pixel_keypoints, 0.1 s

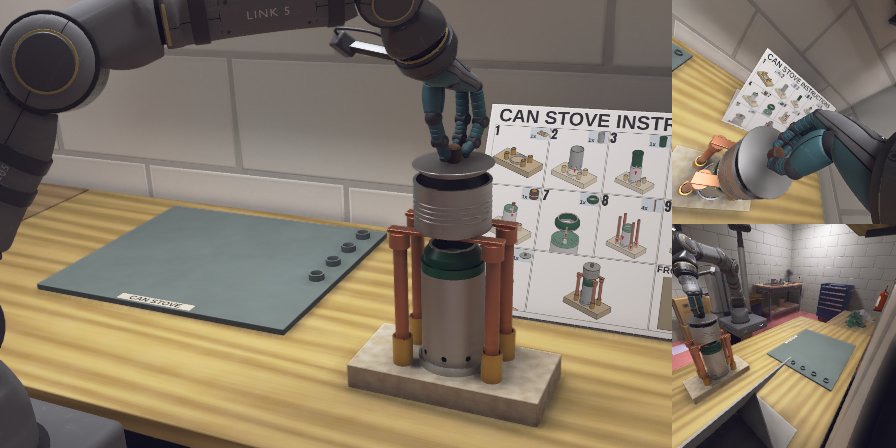R 130 -84 955, 6 93 37, 76 -29 59, 11, tips 12 25 104, 19 50 105, 4 49 105. Base. Camera 573, -5 -93 -36

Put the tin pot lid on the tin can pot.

R614229502608394505621388498t501510497i499492497m500497498
